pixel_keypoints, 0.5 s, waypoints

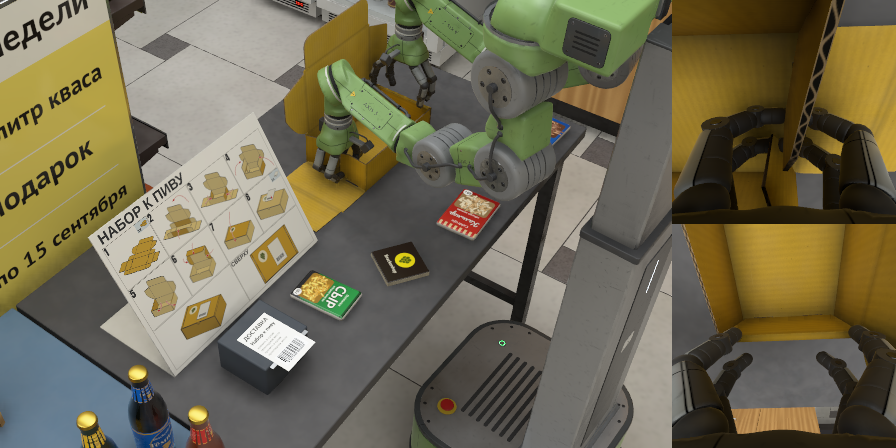R 159 -306 2045, 0 74 67, -77 -42 47, 116, tips 18 -54 144, 18 78 141, -18 48 147, -18 -48 147. L 3 -112 1975, -1 70 72, -64 54 -54, 0, tips 19 9 127, 18 -5 127, -18 -14 128, -18 1 128. Base. Camera 1298, 0 -71 -70

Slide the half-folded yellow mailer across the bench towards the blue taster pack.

R572250507590330510549301506t502514505i500447504m500500500r500500500 L502374505499438505504431505t500496500i500511497m500505498r500493496 B500500500
